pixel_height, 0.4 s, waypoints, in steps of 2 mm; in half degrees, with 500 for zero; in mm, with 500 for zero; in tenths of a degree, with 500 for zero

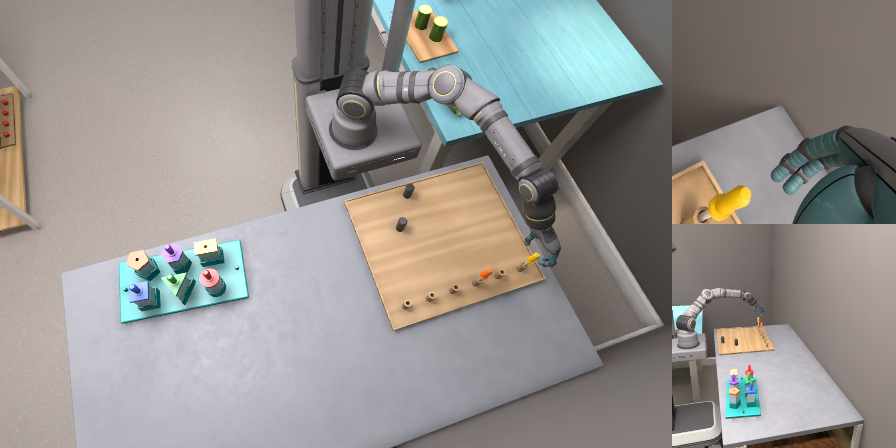R 552 1021 395, -1 100 0, 55 0 -84, 43, tips 12 12 105, 21 67 105, 6 67 105. Base. Camera 1988, 4 91 41, 100 -4 0

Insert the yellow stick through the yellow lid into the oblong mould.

R542250483500500499500t500500500i500500500m500500500 B500500500
